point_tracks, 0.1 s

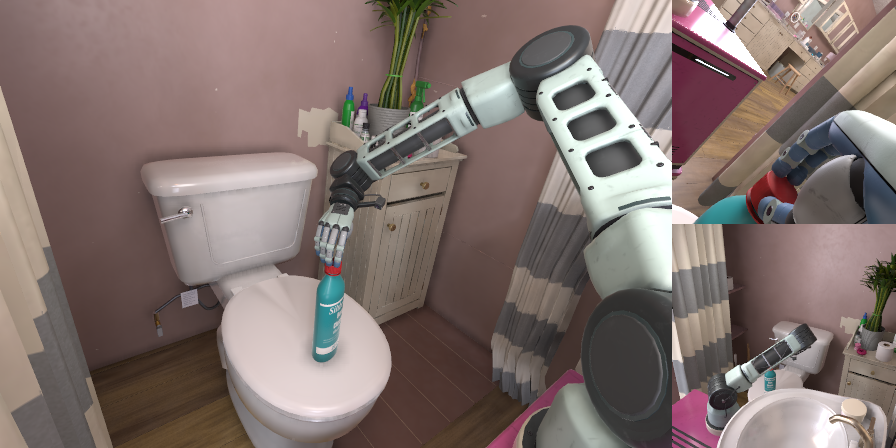R 2 72 700, -17 98 5, -15 3 -99, 21, tips 14 32 102, 17 64 106, 2 67 105, -11 55 103, -23 52 92. Camera 603, 9 -90 -43
0: (346.1, 200.1, 0.694)
1: (337.3, 256.9, 0.720)
2: (334.4, 259.5, 0.680)
3: (0.014, 0.032, 0.102)
4: (0.017, 0.064, 0.106)
5: (0.002, 0.067, 0.105)
6: (-0.011, 0.055, 0.103)
7: (-0.023, 0.052, 0.092)

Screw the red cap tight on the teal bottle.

0: (347.4, 210.7, 0.699)
1: (338.0, 266.5, 0.723)
2: (335.1, 268.7, 0.698)
3: (0.017, 0.058, 0.087)
4: (0.017, 0.036, 0.097)
5: (0.004, 0.044, 0.100)
6: (-0.010, 0.051, 0.102)
